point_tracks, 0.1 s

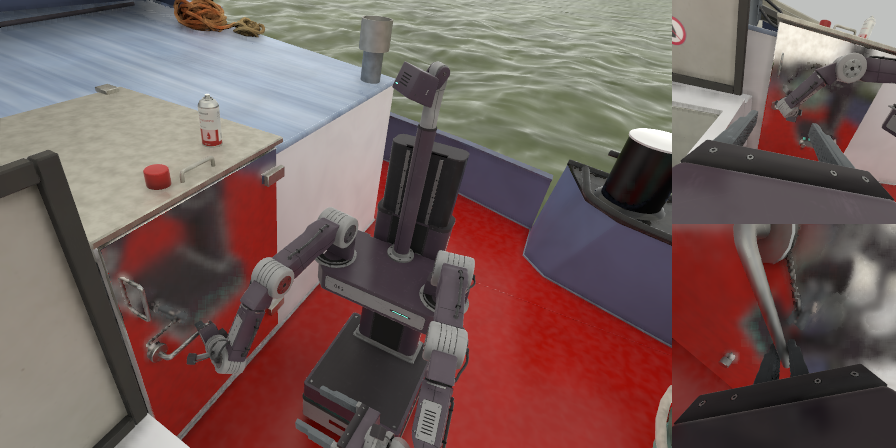R -435 336 1324, -57 -14 81, -27 -90 -35, 16. L -52 426 950, -85 -27 45, 52 -46 72, 88. Camera 1639, 7 -81 -58
0: (212.3, 341.1, 1.227)
1: (202.0, 331.6, 1.330)
2: (197.7, 322.7, 1.318)
10: (358.2, 433.0, 0.896)
11: (325.1, 389.6, 0.988)
12: (298.9, 426.2, 0.911)

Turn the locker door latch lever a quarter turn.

0: (213.4, 343.2, 1.239)
1: (200.6, 335.4, 1.337)
2: (198.8, 329.8, 1.332)
10: (357.9, 433.1, 0.896)
11: (324.9, 389.7, 0.989)
12: (298.7, 426.3, 0.911)
